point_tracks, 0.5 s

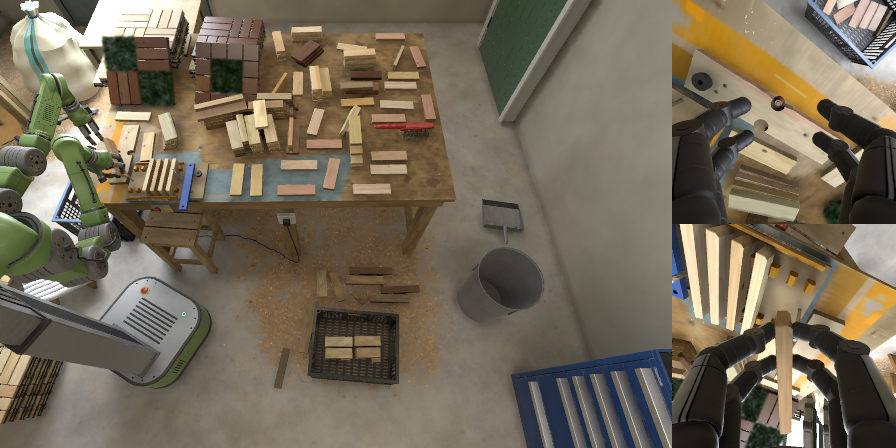R -853 -214 1403, 2 11 99, -91 42 -2, 9, tips 19 -12 146, 18 13 146, -18 13 146, -18 -13 146. L -1017 -375 1523, 2 50 86, -58 -70 42, 62, tips 18 39 146, 18 -39 147, -18 -39 147, -18 38 146. Base. Camera 2091, 2 -45 -89
0: (94.9, 159.2, 1.284)
1: (119.5, 166.3, 1.404)
2: (112.6, 169.5, 1.403)
3: (0.019, -0.012, 0.146)
4: (0.018, 0.013, 0.146)
5: (-0.018, 0.013, 0.146)
6: (-0.018, -0.013, 0.146)
10: (76.3, 112.5, 1.419)
11: (91.5, 128.6, 1.540)
12: (97.3, 140.1, 1.506)
13: (0.018, 0.039, 0.146)
14: (0.018, -0.039, 0.147)
15: (-0.018, -0.039, 0.147)
16: (-0.018, 0.038, 0.146)
base: (0.000, 0.000, 0.000)

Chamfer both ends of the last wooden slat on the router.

0: (116.3, 156.4, 1.314)
1: (135.3, 173.7, 1.424)
2: (130.1, 173.8, 1.424)
3: (0.019, 0.014, 0.131)
4: (0.018, -0.025, 0.122)
5: (-0.018, -0.024, 0.123)
6: (-0.018, 0.024, 0.122)
10: (112.3, 117.9, 1.462)
11: (118.7, 136.3, 1.572)
12: (136.4, 138.8, 1.566)
13: (0.018, 0.038, 0.146)
